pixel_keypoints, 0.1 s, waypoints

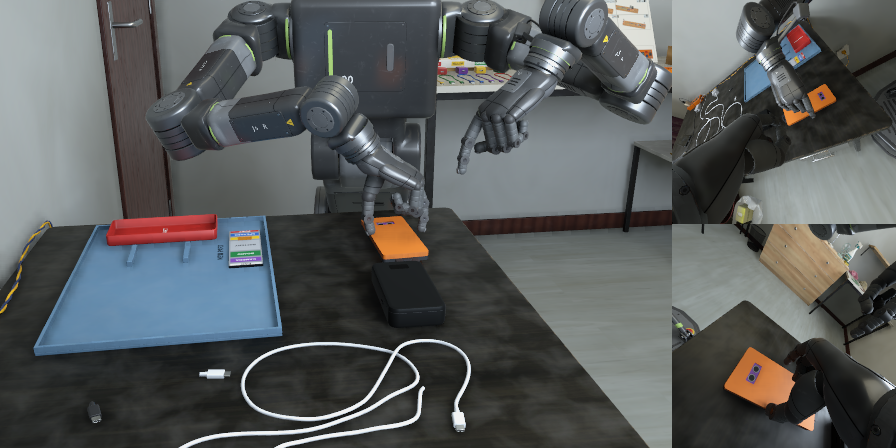R 94 2 1101, 1 94 35, 99 -6 12, 44, tips 15 7 124, 15 89 125, 6 43 74, -10 41 65, -22 40 59. L 250 -92 1036, 11 92 38, 94 -22 26, 0, tips 33 -78 94, 29 -110 121, 6 -41 64, -10 -37 59, -22 -37 55. Base. Camera 1161, -1 -94 -35

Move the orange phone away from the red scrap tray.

R559392500536504500579501500t500497500i500498500m500500500r500500500l501499501 L663287499672405500660409500t500500500i500500500m500500500r500500501l500500500 B500499500
